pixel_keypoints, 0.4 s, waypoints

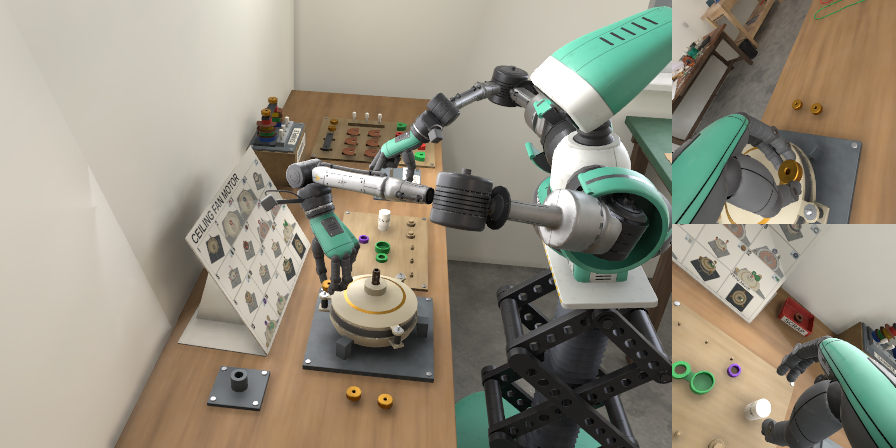R 144 -105 1672, -3 86 52, -99 -8 7, 51, tips 15 14 124, 23 80 125, 6 80 125, -10 40 66, -22 39 60. L -13 117 1323, -3 86 50, -61 -42 68, 19, tips 16 -29 124, 24 -64 126, 6 -62 125, -10 -42 56, -22 -42 51. Base. Camera 926, 3 -85 -52

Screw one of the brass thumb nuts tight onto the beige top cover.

R559371500568437500543435500t500501500i500500500m500499500r500500500l500500500 L496501529490572523499579533t501483494i498510497m500507497r499499499l500500500 B500500500
